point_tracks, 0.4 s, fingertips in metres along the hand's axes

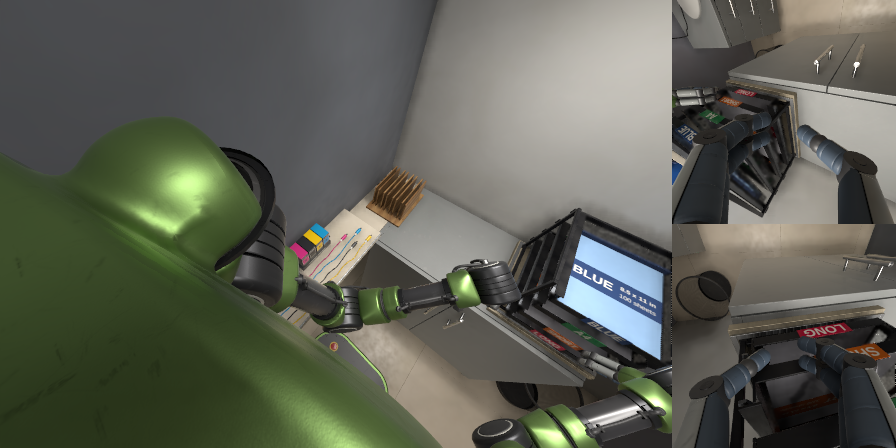R 720 397 625, 6 18 98, -79 -59 16, 30, tips 0 -24 145, 12 23 146, -12 23 147. L 425 208 650, 62 50 60, -50 -33 80, 28, tips 0 23 145, 12 -22 147, -12 -22 146. Base. Camera 857, 0 -55 -84
0: (649.8, 388.7, 0.507)
1: (601.8, 371.5, 0.621)
2: (584.4, 359.1, 0.629)
3 thumb: (0.000, -0.024, 0.145)
4 index: (0.012, 0.023, 0.146)
5 middle: (-0.012, 0.023, 0.147)
10: (470.9, 280.4, 0.578)
11: (473.2, 289.9, 0.670)
12: (490.3, 299.7, 0.631)
13 thumb: (0.000, 0.023, 0.145)
14 index: (0.012, -0.022, 0.147)
15 middle: (-0.012, -0.022, 0.146)
base: (0.000, 0.000, 0.000)

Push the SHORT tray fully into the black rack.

0: (649.7, 385.3, 0.510)
1: (602.2, 368.7, 0.624)
2: (584.8, 356.4, 0.632)
4 index: (0.012, 0.024, 0.146)
5 middle: (-0.012, 0.024, 0.147)
10: (470.8, 280.2, 0.578)
11: (473.2, 289.8, 0.670)
12: (490.3, 299.6, 0.631)
13 thumb: (0.000, 0.023, 0.146)
15 middle: (-0.012, -0.023, 0.146)
